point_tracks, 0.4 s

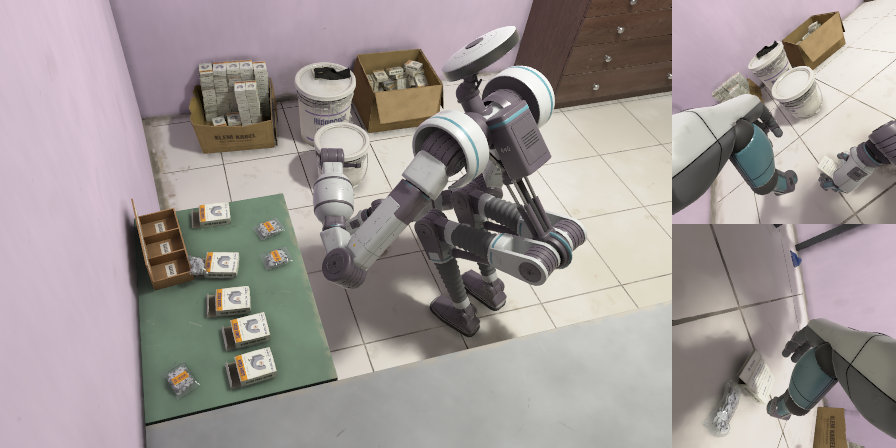R 21 32 2587, -37 11 92, -84 39 -38, 84, tips 21 6 153, 30 110 155, 6 110 155. L -12 -174 2313, -3 67 74, 9 74 -66, 44, tips 19 -14 150, 21 -102 151, 8 -54 93. Base. Camera 2036, 3 -67 -74
0: (350.2, 227.4, 2.477)
1: (349.2, 225.6, 2.607)
2: (330.1, 234.5, 2.567)
3: (0.021, 0.006, 0.153)
4: (0.030, 0.110, 0.155)
5: (0.006, 0.110, 0.155)
10: (333.0, 157.7, 2.224)
11: (332.9, 185.6, 2.292)
12: (331.4, 174.6, 2.334)
13: (0.019, -0.014, 0.150)
14: (0.021, -0.102, 0.151)
15: (0.008, -0.054, 0.093)
base: (0.000, 0.000, 0.000)

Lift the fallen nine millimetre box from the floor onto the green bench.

0: (346.8, 228.1, 2.508)
1: (346.1, 226.1, 2.639)
2: (326.6, 235.4, 2.598)
3: (0.021, 0.004, 0.153)
4: (0.030, 0.112, 0.155)
5: (0.006, 0.112, 0.155)
10: (333.0, 157.8, 2.224)
11: (332.9, 185.6, 2.292)
12: (331.4, 174.6, 2.334)
14: (0.021, -0.103, 0.151)
